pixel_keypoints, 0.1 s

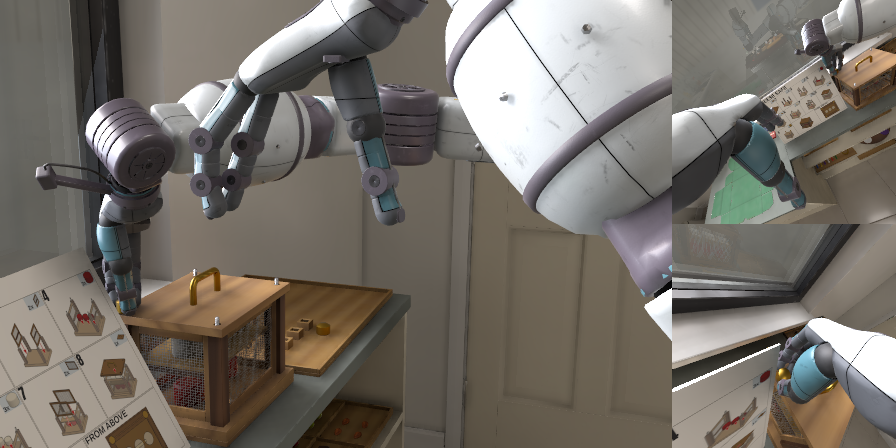R -288 101 1138, 1 98 19, -22 -19 96, 15, tips 16 40 152, 35 74 155, 9 77 155. L -26 -21 677, 0 98 22, 94 7 -32, 119, tips 21 14 152, 30 -130 154, 6 -130 154. Base. Camera 543, 0 -97 -23

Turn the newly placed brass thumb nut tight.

R284480500289612506290606494t501501500i500499500m500500499 L466235500 B500500500
